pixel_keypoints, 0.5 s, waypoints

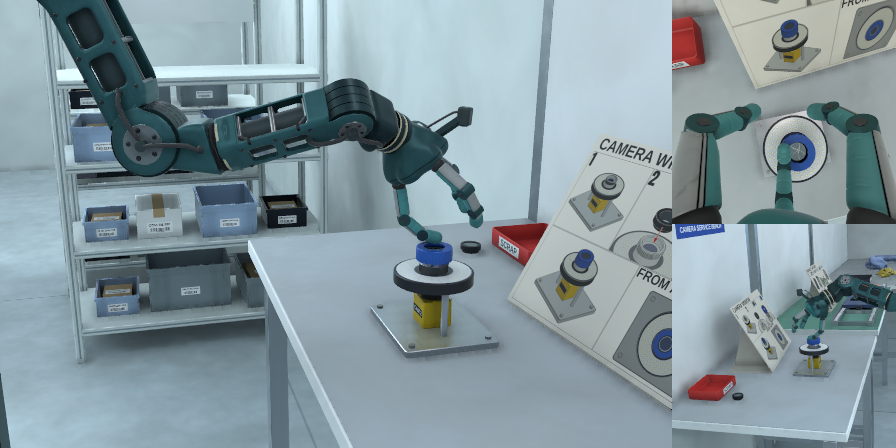R 175 -7 1129, 58 77 26, -37 53 -76, 62, tips 0 -39 152, 34 20 152, -34 19 152. Base. Camera 481, 0 -96 -29

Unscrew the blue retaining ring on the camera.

R559384477613463481595513473t500500500i499500500m486508502 B500500500
